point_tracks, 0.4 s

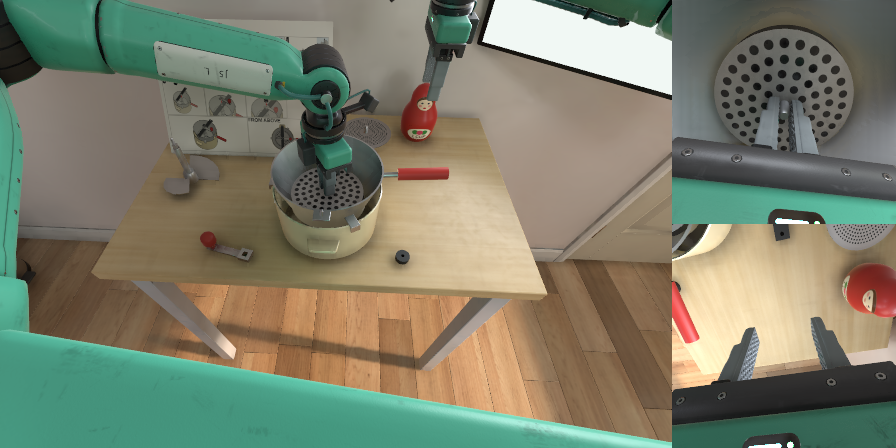R 178 -261 571, 0 60 80, 6 -80 60, 55. L -17 -74 590, 1 61 80, 42 72 -55, 11. Base. Camera 1335, 0 -60 -80
0: (449.5, 8.8, 0.475)
1: (433.0, 94.2, 0.549)
2: (427.8, 73.1, 0.594)
10: (323.7, 132.3, 0.494)
11: (329.4, 189.9, 0.581)
12: (322.8, 179.5, 0.598)
base: (0.000, 0.000, 0.000)

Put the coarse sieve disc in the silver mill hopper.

0: (449.5, 8.8, 0.475)
1: (433.1, 94.2, 0.549)
2: (427.9, 73.1, 0.594)
10: (323.8, 141.0, 0.508)
11: (328.1, 194.0, 0.598)
12: (324.0, 187.3, 0.609)
